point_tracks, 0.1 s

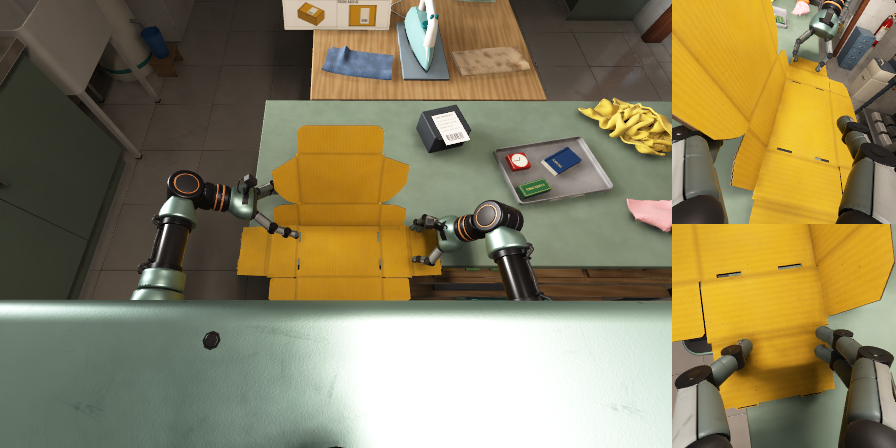R 220 52 806, -47 26 84, 12 -93 35, 69, tips 0 -44 145, 12 42 147, -12 42 146. L -112 -33 735, 88 15 46, 15 82 -55, 122, tips 0 69 145, 12 -71 146, -12 -68 147. Base. Head 0 66. Camera 1628, 0 -41 -91
0: (451.8, 231.7, 0.705)
1: (415.9, 258.1, 0.790)
2: (416.6, 226.6, 0.821)
3: (0.000, -0.044, 0.145)
4: (0.012, 0.042, 0.147)
5: (-0.012, 0.042, 0.146)
10: (239.8, 200.7, 0.680)
11: (291.6, 233.7, 0.696)
12: (287.7, 187.8, 0.774)
13: (0.000, 0.069, 0.145)
14: (0.012, -0.071, 0.146)
15: (-0.012, -0.068, 0.147)
base: (0.000, 0.000, 0.000)
head: (0.002, 1.150)

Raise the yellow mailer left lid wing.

0: (449.8, 234.9, 0.714)
1: (414.5, 260.0, 0.801)
2: (415.5, 229.0, 0.831)
3: (0.000, -0.043, 0.147)
4: (0.012, 0.043, 0.147)
5: (-0.012, 0.043, 0.147)
10: (239.3, 214.7, 0.670)
11: (289.1, 252.3, 0.691)
12: (289.9, 199.2, 0.760)
13: (0.000, 0.075, 0.145)
14: (0.012, -0.077, 0.146)
15: (-0.012, -0.074, 0.147)
head: (0.004, 1.150)
